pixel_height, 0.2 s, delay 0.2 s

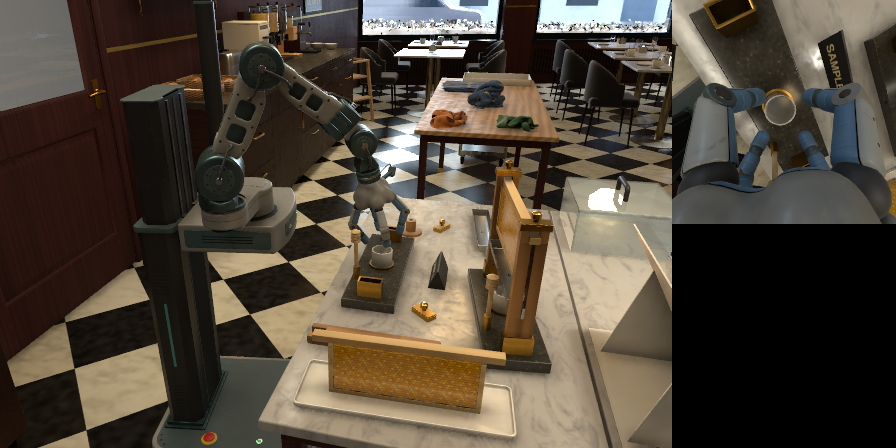R 116 590 1256, 23 97 7, 13 4 -99, 71, tips 0 -45 158, 45 0 157, 0 45 157, -45 0 158. Base. Camera 712, 0 41 91, 100 1 0

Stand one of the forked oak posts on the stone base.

R382226140496500491499t500499500i500500500m500500500r500500500 B500500500
